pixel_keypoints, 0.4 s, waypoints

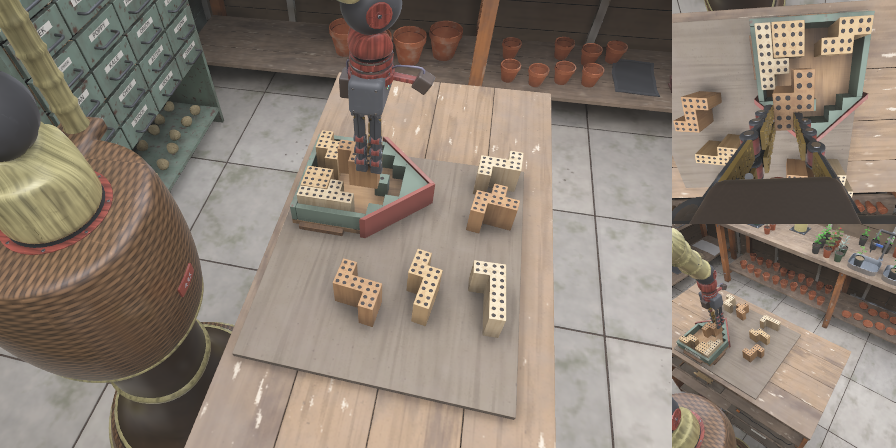R 62 -121 868, 6 62 78, 26 -76 59, 25. Base. Camera 1646, -6 -62 -78

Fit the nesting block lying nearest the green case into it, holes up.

R523257593523344594525334575 B500500500
